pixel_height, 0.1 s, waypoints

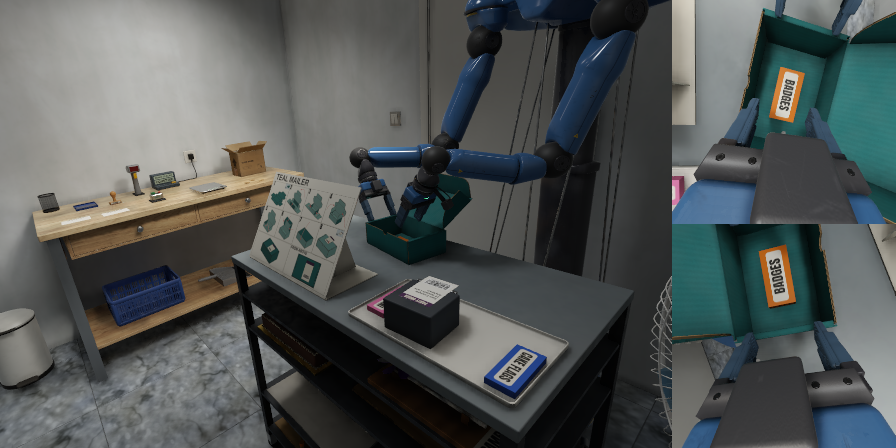R 123 416 1256, 26 84 -48, -88 0 -47, 82. L 192 389 1113, -27 86 42, 84 0 54, 68. Base. Camera 500, -3 33 94, 100 9 0

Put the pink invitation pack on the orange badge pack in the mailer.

R382217071502500500501 L409222121499441499500 B500500500
